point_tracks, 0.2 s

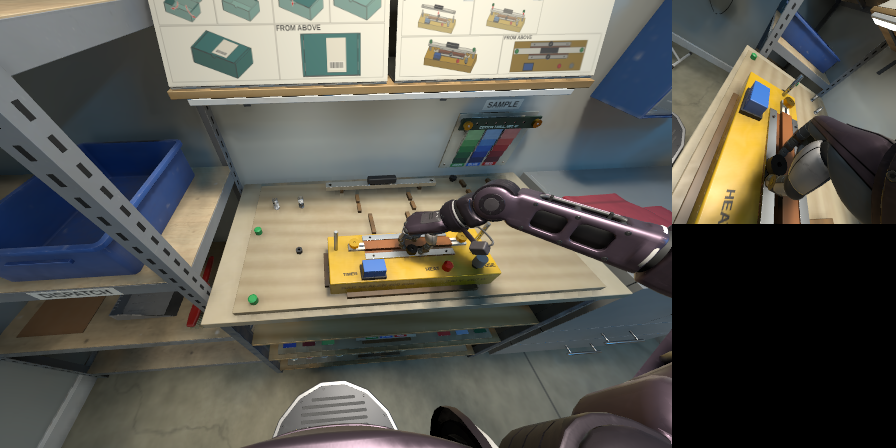R 180 57 532, 0 66 76, -93 -27 24, 17, tips 13 18 104, 13 57 105, 6 38 59, -8 35 52, -18 34 46. Base. Camera 543, 0 -66 -75
0: (426.2, 211.8, 0.442)
1: (418.6, 249.2, 0.528)
2: (402.8, 244.6, 0.537)
3: (0.013, 0.018, 0.104)
4: (0.013, 0.057, 0.105)
5: (0.006, 0.038, 0.059)
6: (-0.008, 0.035, 0.052)
7: (-0.018, 0.034, 0.046)
base: (0.000, 0.000, 0.000)

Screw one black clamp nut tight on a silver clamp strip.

0: (426.2, 211.7, 0.442)
1: (417.6, 248.7, 0.529)
2: (403.9, 244.7, 0.536)
3: (-0.001, 0.022, 0.104)
4: (0.027, 0.053, 0.105)
5: (0.006, 0.038, 0.058)
6: (-0.008, 0.035, 0.051)
